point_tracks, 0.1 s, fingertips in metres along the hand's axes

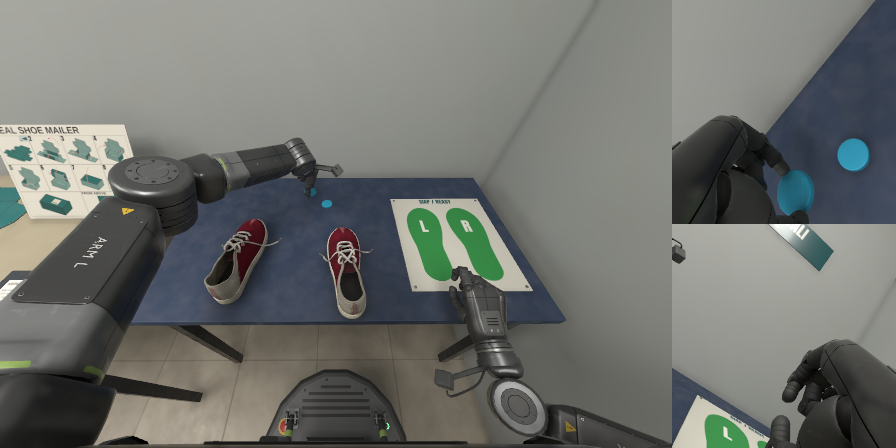R 265 130 510, 1 -28 96, -1 -96 -28, 5, tips 18 32 107, 18 61 108, 6 43 74, -10 40 66, -21 39 59. L -89 -118 771, -14 62 77, -17 75 -64, 22, tips 15 -20 124, 15 -70 125, 6 -44 66, -10 -41 59, -22 -41 54. Base. Head 0 46. Camera 602, 0 -66 -75
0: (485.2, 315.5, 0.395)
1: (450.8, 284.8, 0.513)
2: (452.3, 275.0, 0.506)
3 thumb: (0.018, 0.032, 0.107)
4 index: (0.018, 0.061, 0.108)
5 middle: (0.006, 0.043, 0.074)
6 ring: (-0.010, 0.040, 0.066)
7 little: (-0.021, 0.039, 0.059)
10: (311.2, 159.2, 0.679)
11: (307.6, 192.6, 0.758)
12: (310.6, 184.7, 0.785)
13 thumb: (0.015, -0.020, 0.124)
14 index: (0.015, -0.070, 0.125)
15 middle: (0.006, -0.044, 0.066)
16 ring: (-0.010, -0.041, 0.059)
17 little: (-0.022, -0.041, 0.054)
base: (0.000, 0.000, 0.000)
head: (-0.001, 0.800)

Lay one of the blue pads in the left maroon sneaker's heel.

0: (485.7, 315.6, 0.394)
1: (451.1, 284.9, 0.513)
2: (452.7, 275.2, 0.506)
4 index: (0.018, 0.061, 0.107)
7 little: (-0.021, 0.039, 0.060)
10: (315.4, 158.8, 0.629)
11: (311.6, 193.3, 0.712)
12: (313.5, 187.8, 0.729)
13 thumb: (0.015, -0.026, 0.123)
14 index: (0.016, -0.065, 0.124)
15 middle: (0.006, -0.044, 0.067)
16 ring: (-0.011, -0.041, 0.059)
17 little: (-0.021, -0.040, 0.055)
